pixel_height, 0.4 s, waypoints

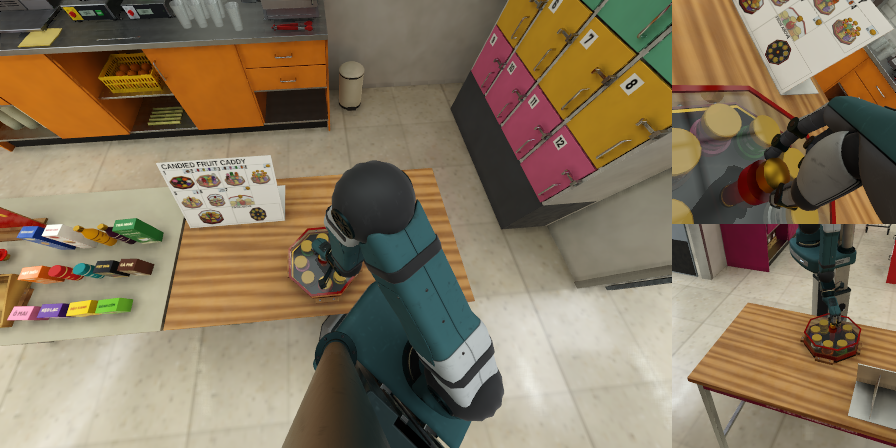R -49 800 230, 0 100 0, -61 0 79, 9, tips 2 30 125, 28 62 126, 6 45 70. Base. Head 40 66. Camera 927, 0 91 41, 100 0 0

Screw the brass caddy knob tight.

R322255127500500500491t515511496i490490496m500500500 B500500500
